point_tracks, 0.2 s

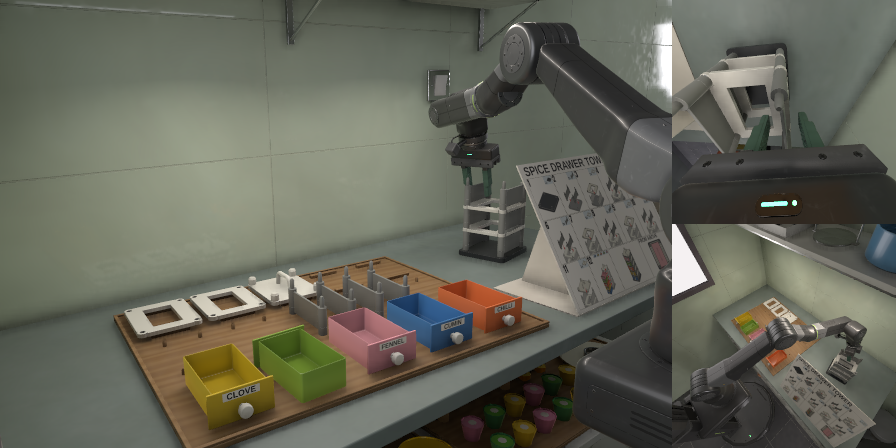R 364 -87 1374, 21 88 42, -74 -14 66, 40. Base. Camera 410, -3 -97 -24
0: (472.9, 144.7, 1.324)
1: (488.5, 190.3, 1.354)
2: (466.9, 187.9, 1.394)
base: (0.000, 0.000, 0.000)

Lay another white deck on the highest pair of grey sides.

0: (473.2, 132.5, 1.316)
1: (488.8, 178.6, 1.347)
2: (467.1, 176.6, 1.386)
